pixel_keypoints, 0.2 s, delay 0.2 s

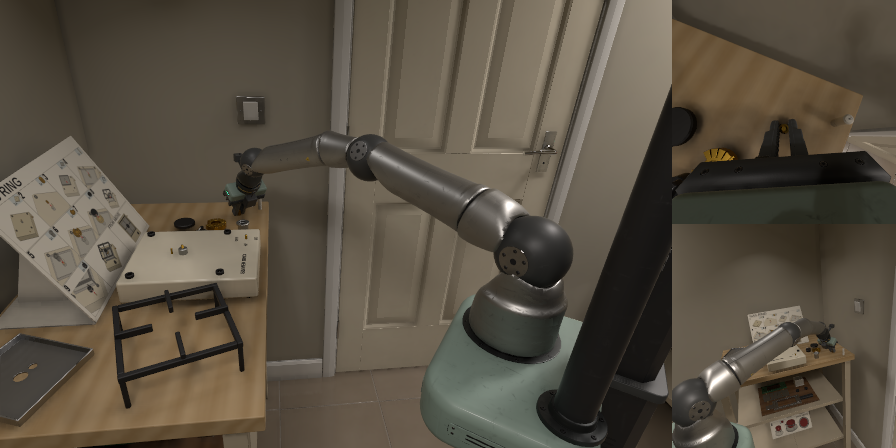R -295 -42 1314, -36 54 76, 79 -25 56, 13. Base. Camera 582, 4 -89 -45

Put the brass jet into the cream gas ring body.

R411440498400477500405475495
